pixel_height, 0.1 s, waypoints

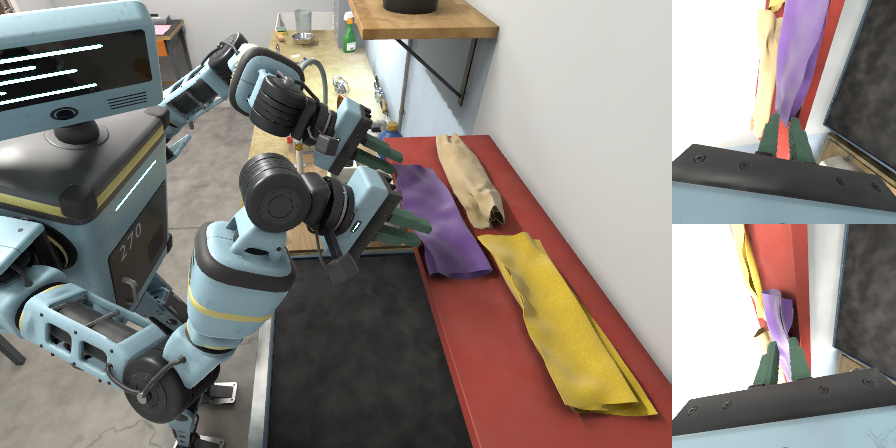R 110 357 380, 85 48 20, -47 88 -11, 15. L 96 358 557, 88 47 1, -47 88 0, 15. Base. Camera 746, 0 67 74, 100 0 0

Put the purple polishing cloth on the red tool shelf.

R403231393500500500499 L384160390500500500500 B500500500
